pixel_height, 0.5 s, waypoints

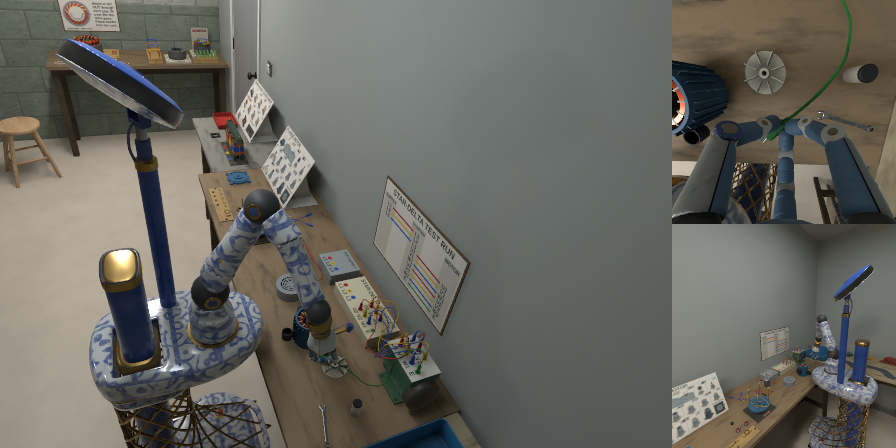R 100 1159 864, 18 98 13, -12 15 -98, 5, tips 0 -14 145, 6 6 143, -6 6 143. Base. Camera 1302, 7 59 80, 99 -11 0

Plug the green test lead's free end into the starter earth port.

R341329260507478453509t500522487i478485481m521484480 B500500500
